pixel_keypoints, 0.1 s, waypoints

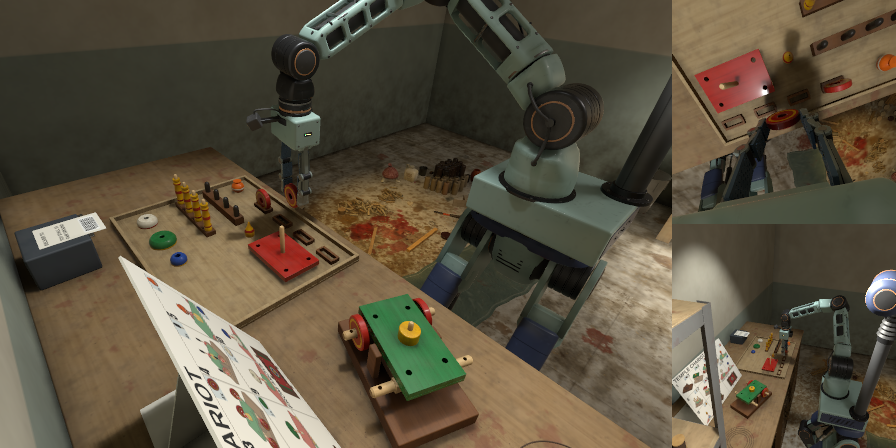R -93 -77 841, -7 79 61, -59 -53 61, 54. Base. Camera 535, 4 -82 -56

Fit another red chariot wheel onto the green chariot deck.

R463377467469461482458437476 B500500500
